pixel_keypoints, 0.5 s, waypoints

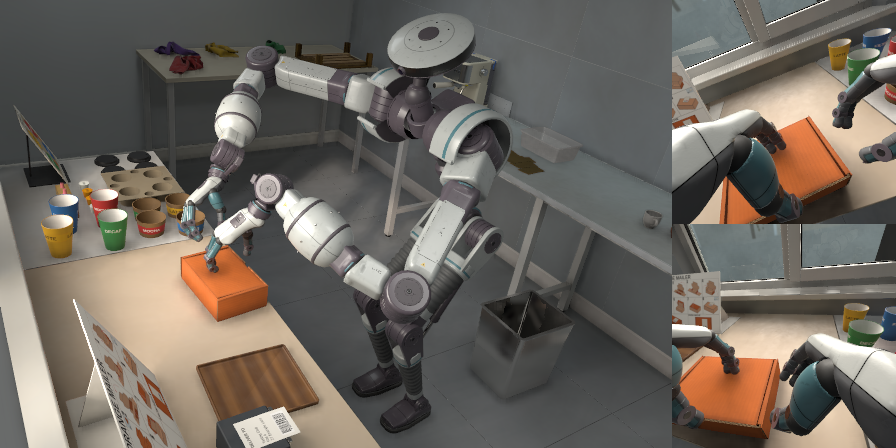R -376 26 1792, 23 97 -1, -87 20 -44, 48, tips 21 24 153, 30 92 154, 6 92 154. L -297 92 1701, -13 73 67, 81 -31 49, 84, tips 21 -7 154, 30 -109 155, 6 -114 154. Base. Camera 1784, 11 -87 -48

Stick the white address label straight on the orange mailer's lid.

R364453500382509499363515501t500500500i499500500 L401496476412536473390550484t500483500i500521500m500522500 B500500500
